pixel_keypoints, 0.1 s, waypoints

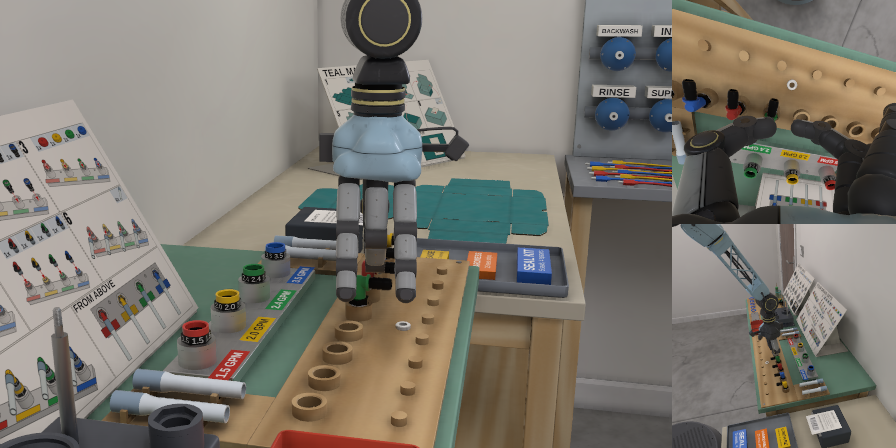R 45 45 922, -1 96 28, -4 28 -96, 17, tips 0 -21 158, 30 125 157, 0 19 161, -30 124 157. Camera 375, 0 -96 -28

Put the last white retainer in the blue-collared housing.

R569462496569602494565617499t500499500m500500500r500500500
